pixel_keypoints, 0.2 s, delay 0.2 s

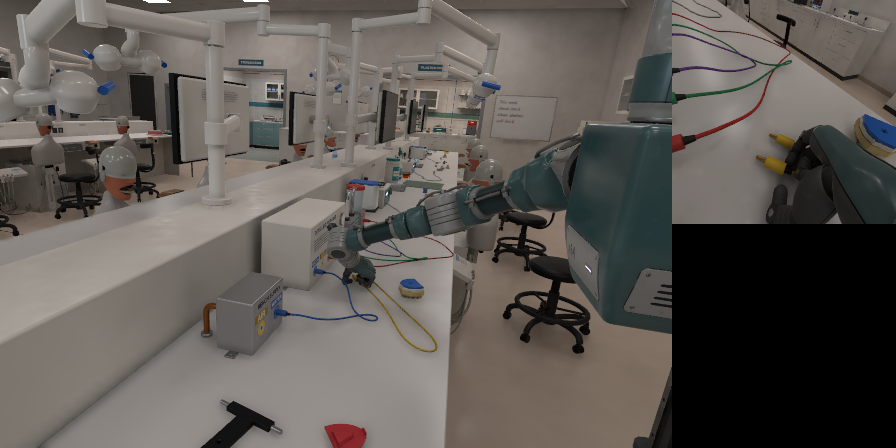R 63 191 1293, -20 78 59, 92 -5 38, 13, tips 18 27 105, 17 67 107, 7 44 74, -10 40 66, -22 39 59. Base. Camera 1385, 6 -96 -27

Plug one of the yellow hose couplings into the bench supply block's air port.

R530547501517589502523587499t499505501i500495501m499500500l500500500
